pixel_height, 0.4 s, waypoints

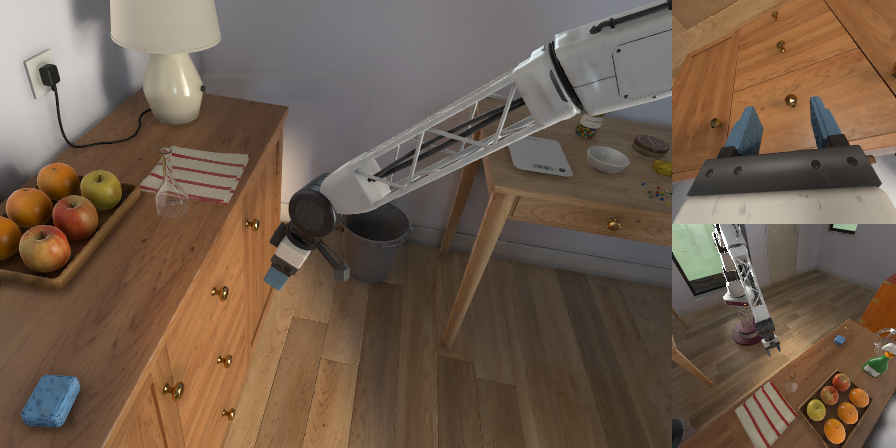R -41 674 695, -36 93 6, -31 -6 -95, 60. Camera 874, 6 62 78, 100 -10 0

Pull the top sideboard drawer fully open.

R238293096506482500500
